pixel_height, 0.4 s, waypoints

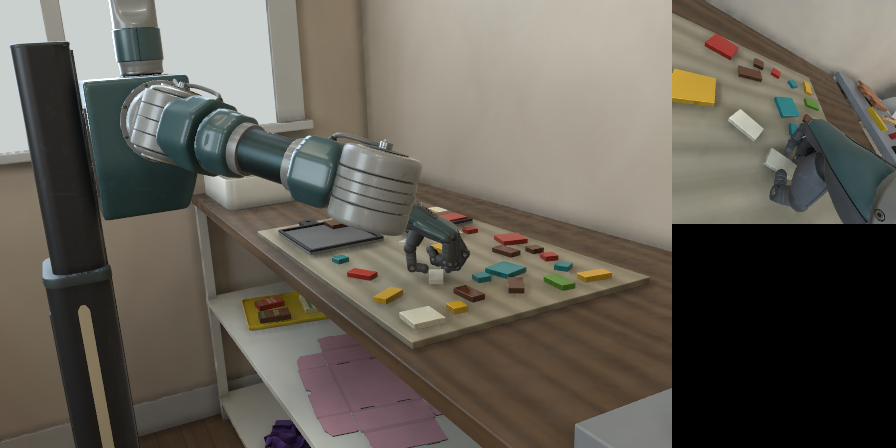R 151 379 1049, 0 100 1, 99 0 -15, 15, tips 17 26 106, 17 68 107, 6 43 74, -10 40 66, -21 39 60. Base. Camera 400, -2 25 97, 100 7 0

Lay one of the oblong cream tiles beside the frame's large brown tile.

R436277016500500500499t500502500i500498500m500500500r500500501l500500500 B500500500
